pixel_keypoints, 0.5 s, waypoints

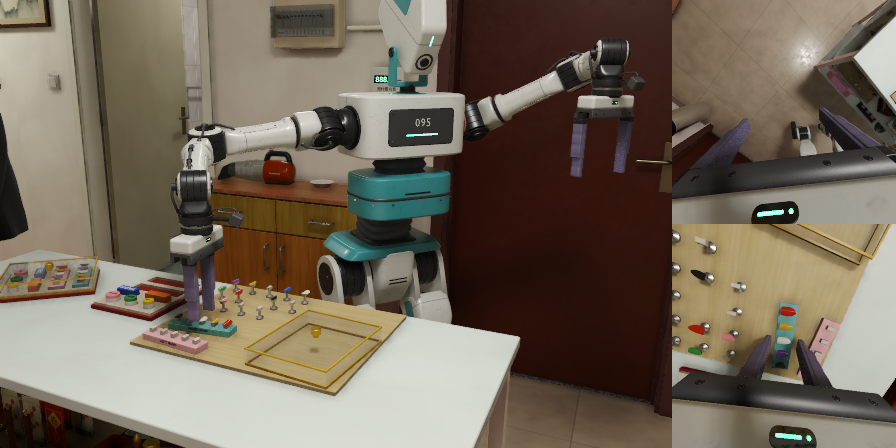R -277 176 1253, 0 97 25, -31 24 -92, 47. L 603 -126 1401, 0 97 25, -90 11 -43, 128. Base. Camera 538, 0 -97 -25

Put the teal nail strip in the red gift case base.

R363558505374632504358650504 L765339500
